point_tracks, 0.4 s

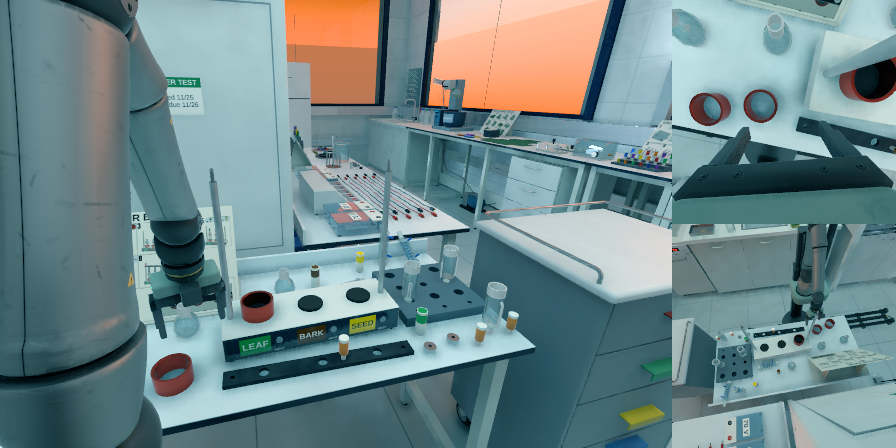R -281 191 651, -9 87 48, 84 -19 50, 98. Base. Camera 569, 1 -93 -36
0: (184.2, 271.0, 0.594)
1: (159.1, 330.6, 0.622)
2: (222.5, 310.2, 0.681)
base: (0.000, 0.000, 0.000)

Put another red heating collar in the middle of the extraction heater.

0: (121.1, 296.8, 0.564)
1: (97.1, 364.4, 0.580)
2: (169.7, 337.4, 0.645)
